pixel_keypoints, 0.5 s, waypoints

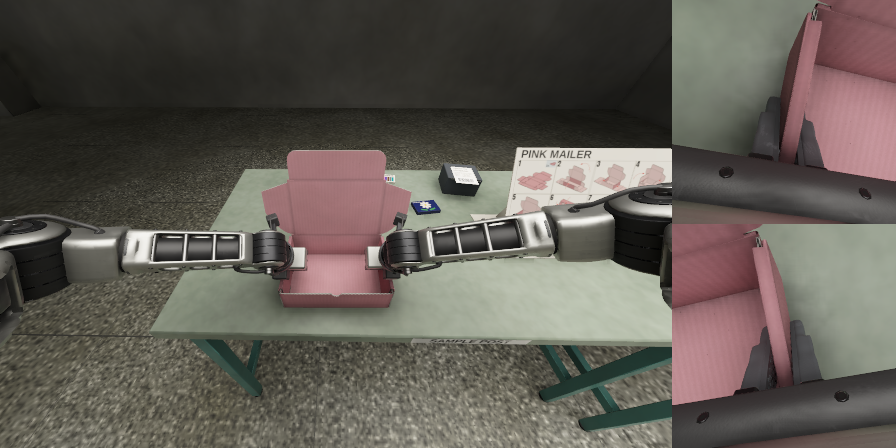R 122 106 612, -1 29 96, 100 0 0, 13. L -122 109 616, 0 30 95, 100 0 0, 9. Base. Head 0 43. Camera 527, 0 -73 -68

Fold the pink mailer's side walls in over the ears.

R557546493541556495550556494 L443552504457561503450561503 B500500500 E500499
